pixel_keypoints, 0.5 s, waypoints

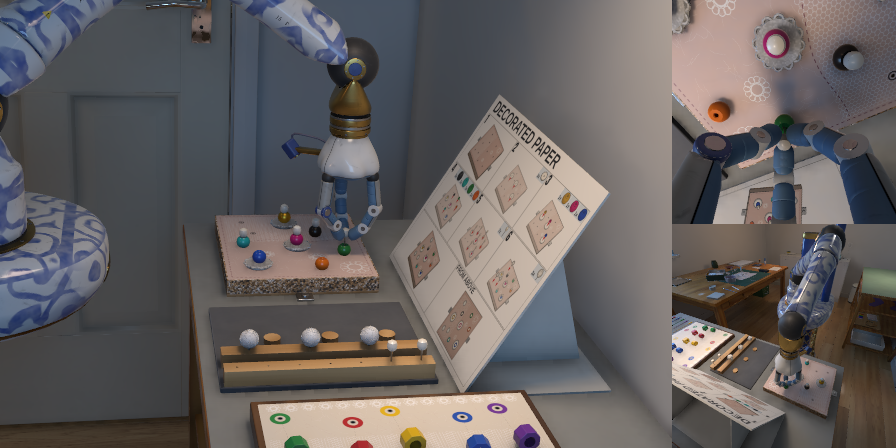R 14 9 1671, -4 94 35, 75 -20 63, 7, tips 0 -11 146, 10 6 146, -11 6 146. Base. Camera 1474, 5 -93 -37

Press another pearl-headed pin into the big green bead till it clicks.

R511413505502530506512525503t500513493i483490489m517490489 B500500500
